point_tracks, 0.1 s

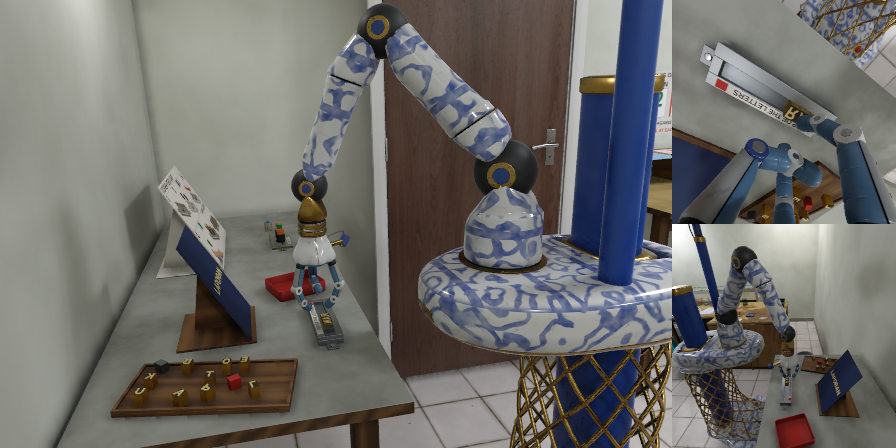R -41 165 1102, 5 97 25, 23 23 -95, 36, tips 0 28 103, 21 13 147, -21 13 146. Base. Camera 523, -5 -96 -27
0: (312.5, 246.4, 1.072)
1: (313.5, 294.9, 1.128)
2: (318.6, 304.6, 1.075)
3: (0.000, 0.028, 0.103)
4: (0.021, 0.013, 0.147)
5: (-0.021, 0.013, 0.146)
base: (0.000, 0.000, 0.000)

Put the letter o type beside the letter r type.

0: (295.5, 236.9, 1.032)
1: (301.7, 286.8, 1.090)
2: (298.0, 297.5, 1.036)
3: (0.000, 0.029, 0.102)
4: (0.022, 0.013, 0.147)
5: (-0.022, 0.013, 0.146)
